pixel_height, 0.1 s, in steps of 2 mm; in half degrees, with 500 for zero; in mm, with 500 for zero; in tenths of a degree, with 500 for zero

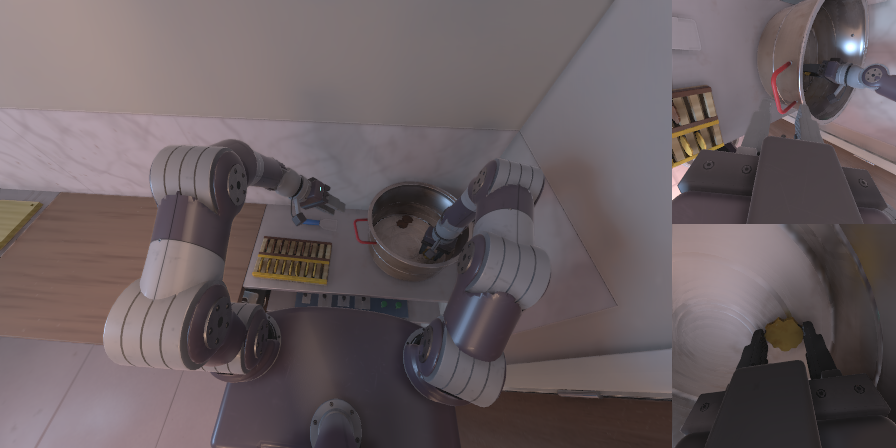R 343 794 394, -1 100 1, 87 1 -49, 45. L 0 569 430, 69 72 8, 71 -65 -26, 32. Base. Camera 1614, 0 84 55, 100 0 0

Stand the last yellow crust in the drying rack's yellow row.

R426248424504512510497 L340208522500500499500 B500500500
